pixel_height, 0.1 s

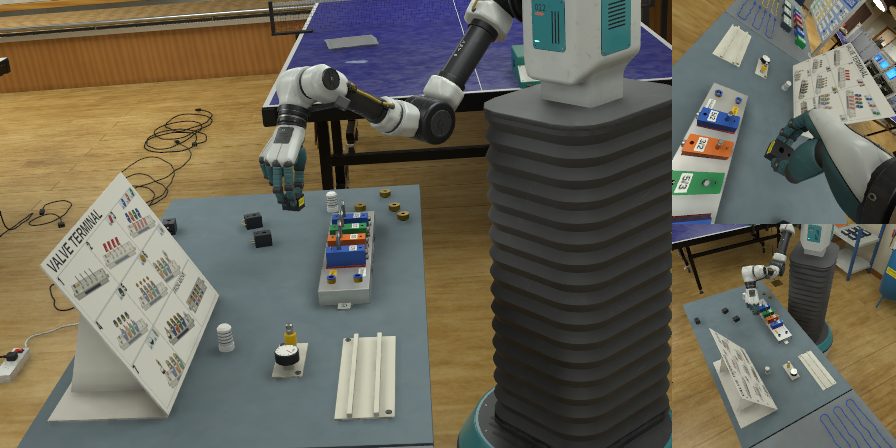R -140 641 1812, 0 100 -1, -38 -1 -92, 22, tips 16 28 124, 23 65 126, 6 65 125, -10 43 56, -22 42 51. Base. Camera 795, -3 36 93, 100 9 0

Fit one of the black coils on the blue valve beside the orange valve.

R292195155500500500485t505535485i498480493m499485493r500500500l501500501 B480469563
